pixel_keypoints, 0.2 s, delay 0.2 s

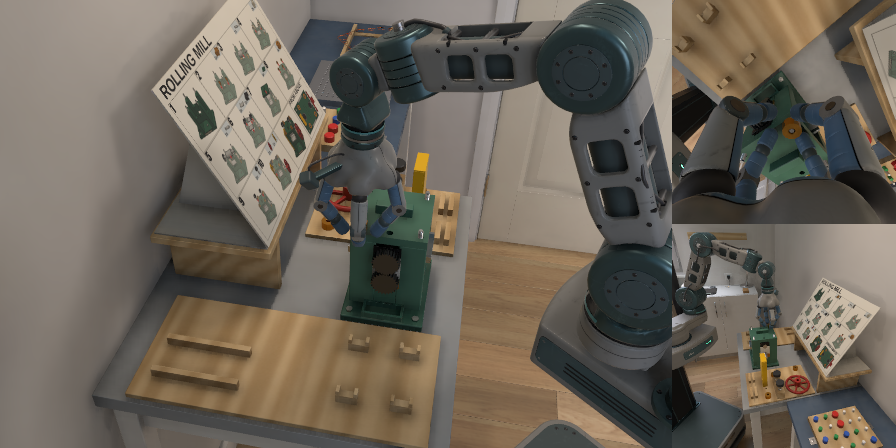R 36 2 1062, 0 75 66, 8 -66 75, 41, tips 0 -25 158, 24 0 157, 0 36 159, -25 0 159. Base. Camera 849, 0 -77 -63

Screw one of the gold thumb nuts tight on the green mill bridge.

R526398514535504523509483501t500501500i501500500m500488498r501500499 B501500496
